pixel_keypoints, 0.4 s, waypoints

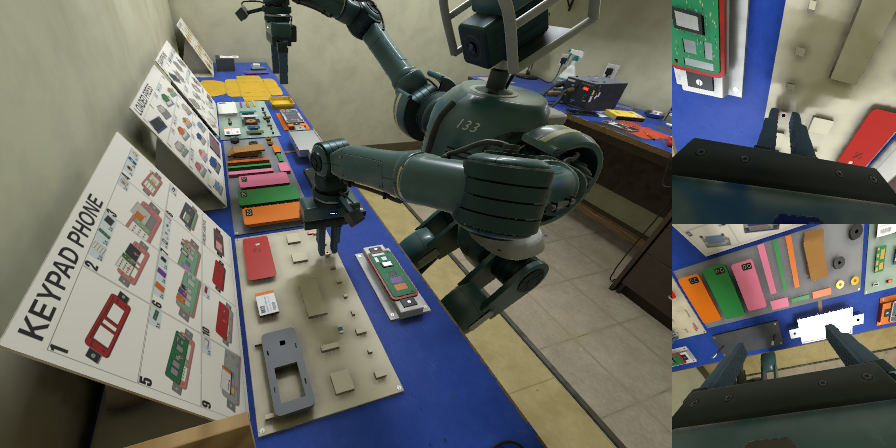R -151 -404 875, -5 80 59, -30 -58 76, 110. L -18 51 696, -6 80 60, -95 14 -28, 17. Base. Camera 480, 5 -80 -59

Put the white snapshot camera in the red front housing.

L493466506482539505499535505
